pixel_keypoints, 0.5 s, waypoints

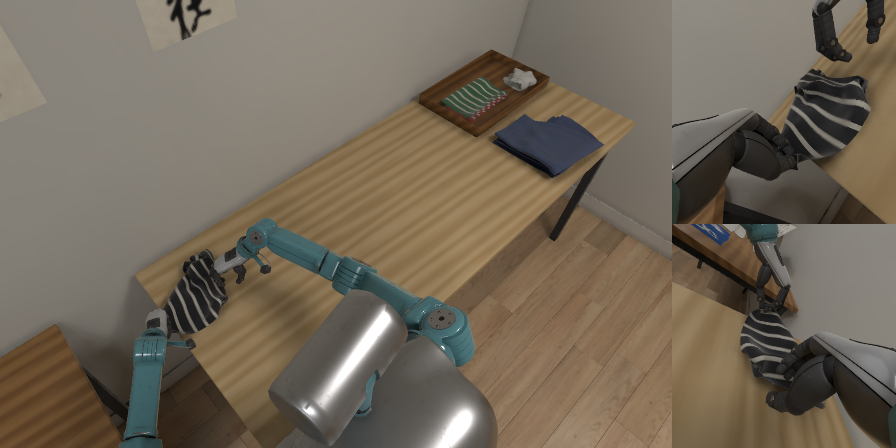R -310 168 1363, -7 64 77, -98 8 -15, 30, tips 15 25 124, 21 70 125, 4 71 125. L -469 298 1290, -6 47 88, 39 82 -41, 0, tips 15 -44 122, 21 -57 125, 4 -54 123. Base. Camera 1223, -2 -63 -78

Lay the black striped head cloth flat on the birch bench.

R390566526404598524385601524t500498501i500501501m500500500 L320639500t502487495i499511496m500502499
